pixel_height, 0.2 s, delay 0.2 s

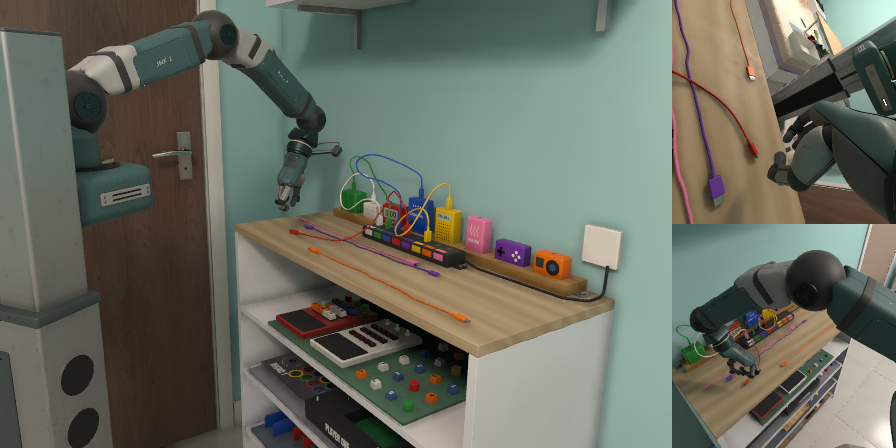R -117 311 1412, -12 98 17, -39 11 -92, 9, tips 17 30 107, 18 64 108, 6 43 74. Base. Camera 376, 0 24 97, 100 -1 0

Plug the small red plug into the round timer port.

R287215046491511497501t500500500i500500500m500500501 B500500500
